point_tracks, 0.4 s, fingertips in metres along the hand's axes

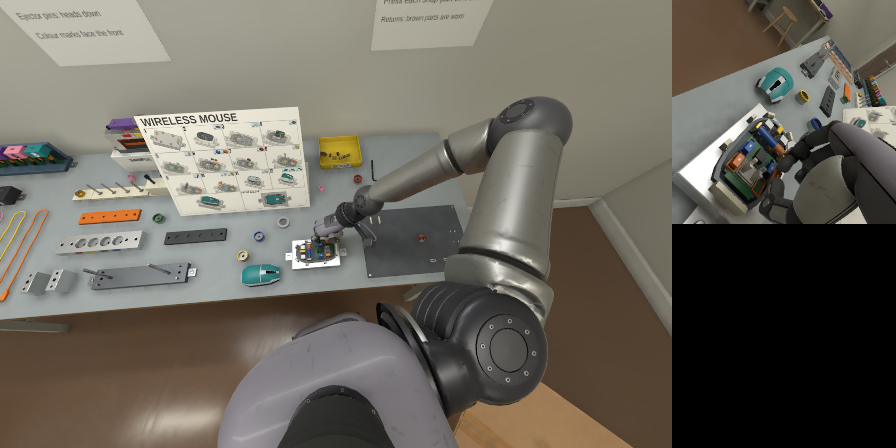R -27 50 683, -3 49 87, -100 6 -7, 2, tips 15 28 90, 16 49 91, 5 36 58, -8 35 51. Base. Head -20 64. Camera 685, 0 -44 -90
0: (325.5, 219.3, 0.579)
1: (329.4, 240.3, 0.684)
2: (321.6, 240.8, 0.682)
3 thumb: (0.015, 0.028, 0.090)
4 index: (0.016, 0.049, 0.091)
5 middle: (0.005, 0.036, 0.058)
6 ring: (-0.008, 0.035, 0.051)
base: (0.000, 0.000, 0.000)
head: (-0.345, 1.109)

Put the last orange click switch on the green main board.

0: (325.0, 222.2, 0.593)
1: (329.0, 242.2, 0.699)
2: (322.2, 242.5, 0.698)
3 thumb: (0.015, 0.031, 0.089)
4 index: (0.016, 0.047, 0.090)
